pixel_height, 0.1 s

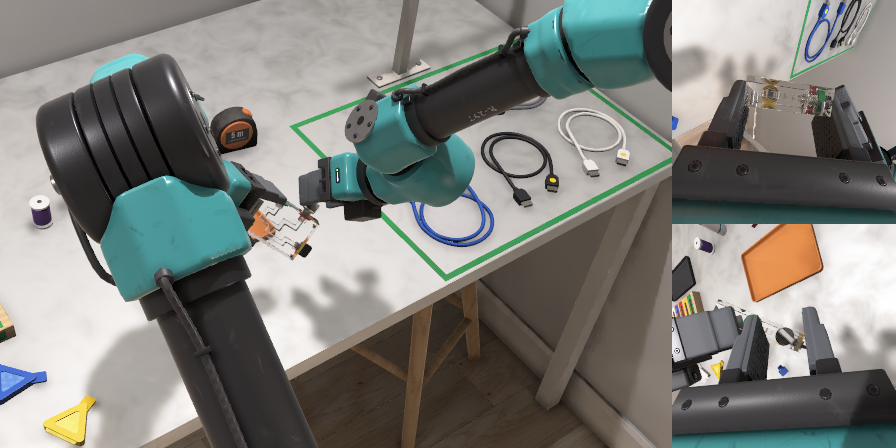R 57 821 875, -60 68 42, 79 44 43, 34. L -24 841 847, 60 64 48, 52 -77 38, 60. Camera 990, 7 71 70, 100 -9 0

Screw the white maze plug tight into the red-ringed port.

R320190169494483496500 L255212149500500500490
